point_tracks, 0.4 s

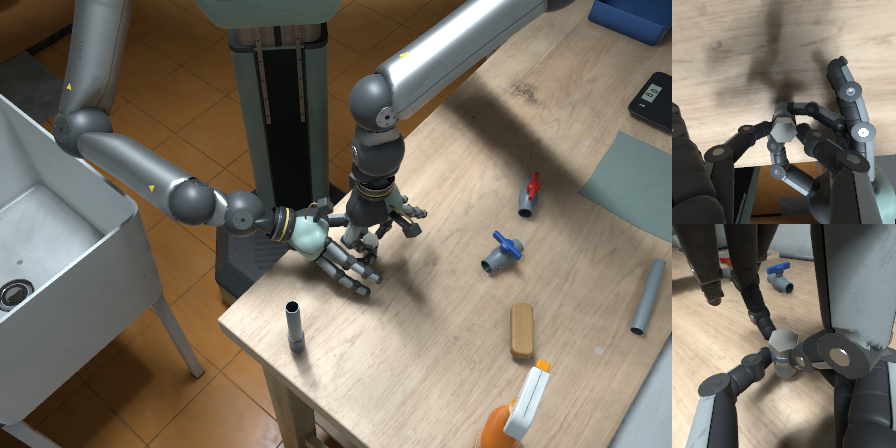R 56 41 1054, 92 25 30, -1 80 -60, 21, tips 0 -20 144, 23 78 145, 0 19 146, -23 78 145. L 60 25 1033, 0 57 82, -78 52 -35, 24, tips 0 21 145, 23 -102 129, 0 -20 147, -23 -99 132. Camera 940, 0 -57 -82
0: (303.8, 229.3, 1.018)
1: (366.4, 236.4, 1.067)
2: (366.8, 255.3, 1.042)
3: (0.000, -0.020, 0.144)
4: (0.023, 0.078, 0.145)
5: (0.000, 0.019, 0.146)
6: (-0.023, 0.078, 0.145)
10: (372.7, 196.1, 0.934)
11: (359.6, 244.2, 1.025)
12: (378.7, 231.0, 1.040)
13: (0.000, 0.021, 0.145)
14: (0.023, -0.102, 0.129)
15: (0.000, -0.020, 0.147)
16: (-0.023, -0.099, 0.132)

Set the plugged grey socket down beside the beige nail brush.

0: (303.9, 229.1, 1.018)
1: (366.7, 239.6, 1.062)
2: (366.9, 251.6, 1.046)
3: (0.000, 0.007, 0.132)
5: (0.000, -0.022, 0.121)
10: (372.4, 196.2, 0.934)
11: (362.1, 240.4, 1.030)
12: (376.0, 235.5, 1.036)
13: (0.000, 0.014, 0.143)
14: (0.023, -0.099, 0.132)
15: (0.000, -0.010, 0.144)
16: (-0.023, -0.098, 0.132)
